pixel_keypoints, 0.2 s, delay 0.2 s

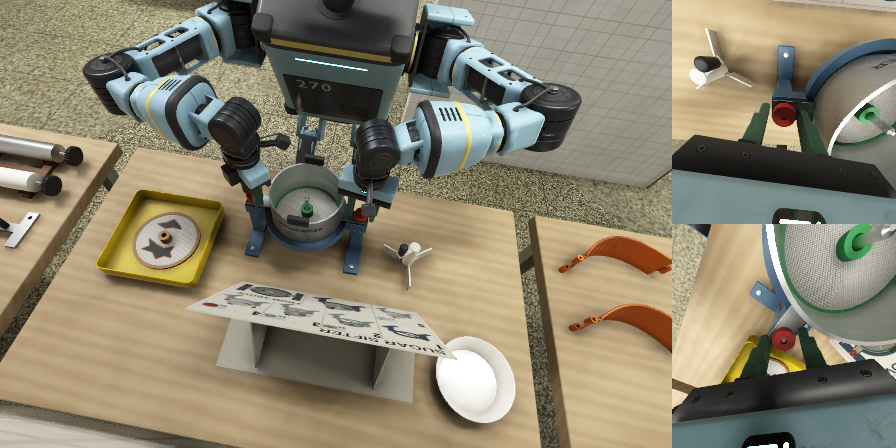R -189 -68 788, -6 51 86, 63 69 -37, 39. L 58 -25 780, -6 52 85, -95 -30 11, 39. Base. Camera 803, 6 -52 -85

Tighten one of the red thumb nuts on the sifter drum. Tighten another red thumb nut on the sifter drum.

R407402501403454485429454518 L532431501514491483535474518 B500500500
